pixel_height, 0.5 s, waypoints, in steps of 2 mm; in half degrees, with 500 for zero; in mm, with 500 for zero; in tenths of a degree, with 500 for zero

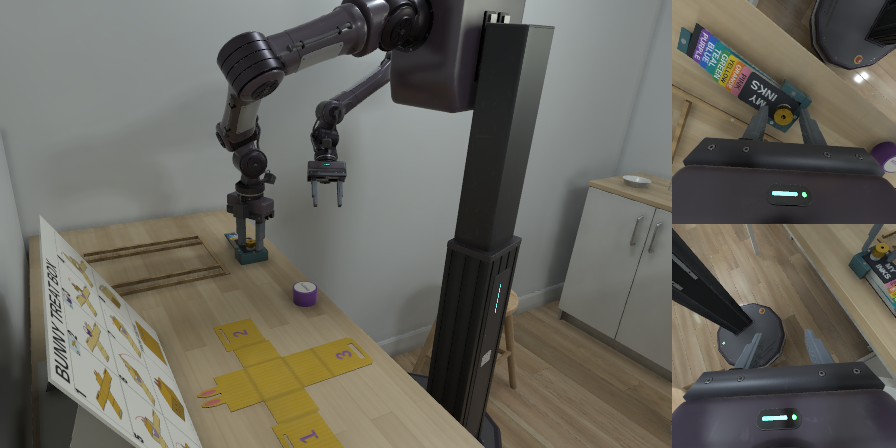R 1 474 1329, 8 75 -66, -99 -1 -13, 59. L -186 513 1116, 0 100 0, 86 1 -51, 45. Base. Camera 1379, 2 38 93, 100 -5 0

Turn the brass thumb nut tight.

R327201453 L259221464523500495500 B500500500
